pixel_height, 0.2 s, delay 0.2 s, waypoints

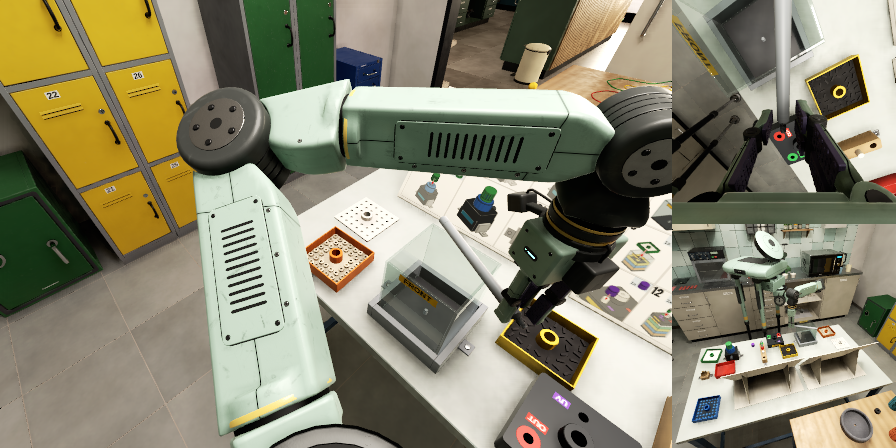R 246 374 232, 0 100 0, 97 0 26, 28. Base. Head 0 44. Camera 557, 0 69 73, 100 0 0

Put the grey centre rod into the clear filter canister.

R514305177524500506500
